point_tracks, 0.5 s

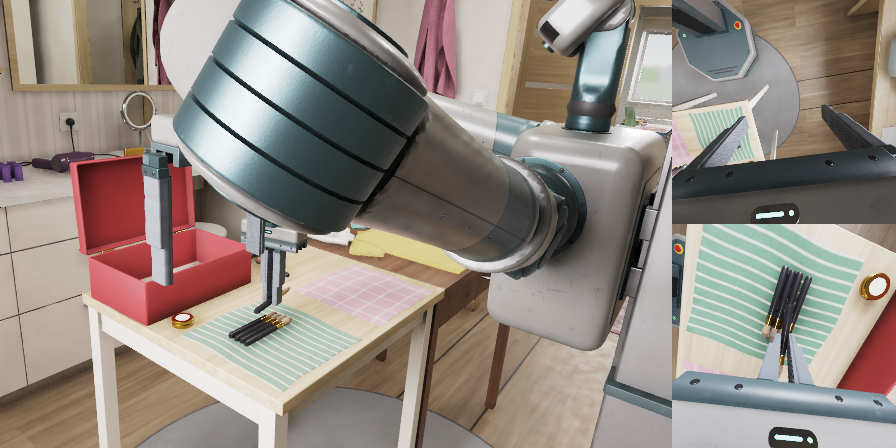R -133 154 1097, -6 95 30, -91 -18 38, 12. L -146 39 621, -7 95 30, -60 20 -78, 128. Base. Camera 534, 7 -95 -30
0: (272.8, 242.4, 1.062)
1: (277.8, 298.2, 1.091)
2: (264.7, 294.7, 1.103)
10: (212.6, 155.5, 0.586)
11: (158.3, 272.6, 0.563)
12: (256.7, 241.9, 0.679)
base: (0.000, 0.000, 0.000)

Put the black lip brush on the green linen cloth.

0: (261.0, 261.1, 1.018)
1: (263.3, 318.3, 1.048)
2: (256.0, 315.2, 1.059)
10: (212.5, 155.6, 0.585)
11: (158.2, 272.9, 0.563)
12: (256.7, 242.0, 0.678)
